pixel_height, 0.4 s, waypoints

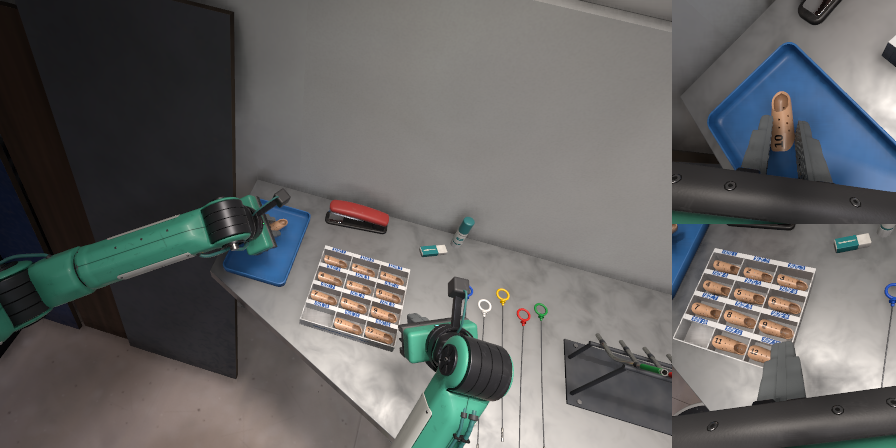R 208 700 300, -12 77 62, 98 0 18, 0. L -63 789 543, 31 79 52, 40 38 -83, 22. Camera 832, 8 81 58, 100 -10 0

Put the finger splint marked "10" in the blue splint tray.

R414320131 L271229032500500500499
